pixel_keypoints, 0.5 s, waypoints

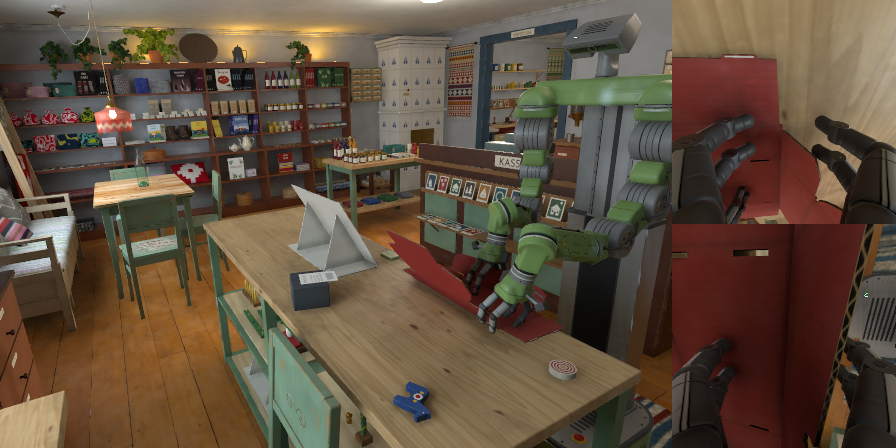R 480 207 1351, -15 97 17, 86 4 51, 119, tips 18 -68 147, 18 67 147, -18 68 147, -18 -68 146. L 429 257 1107, -16 85 51, -90 8 -42, 65, tips 18 41 142, 18 -41 142, -18 -41 143, -18 41 142. Base. Camera 607, -5 -96 -29

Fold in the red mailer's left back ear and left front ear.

R655545502634602506661597502t500503501i500500500m500500500r500506502 L679558570652616553676611555t500500500i500500501m500500500r500500501 B500500500
